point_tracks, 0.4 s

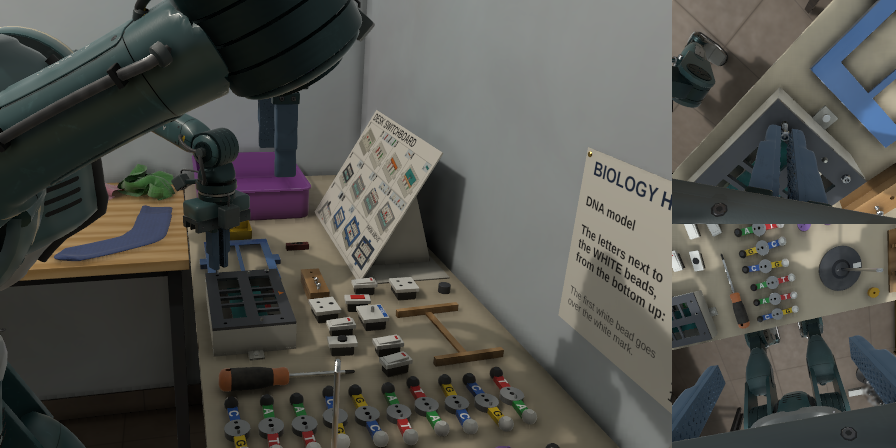R -65 -80 698, -4 93 35, 24 35 -91, 110. L -211 67 1167, -4 94 35, 71 -22 67, 8. Base. Camera 562, 4 -94 -35
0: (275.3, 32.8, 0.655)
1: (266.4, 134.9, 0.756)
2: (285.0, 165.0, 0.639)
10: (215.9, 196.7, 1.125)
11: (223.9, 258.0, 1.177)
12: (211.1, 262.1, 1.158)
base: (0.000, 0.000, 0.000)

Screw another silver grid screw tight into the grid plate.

10: (215.8, 197.8, 1.127)
11: (222.2, 259.8, 1.175)
12: (213.0, 262.7, 1.161)
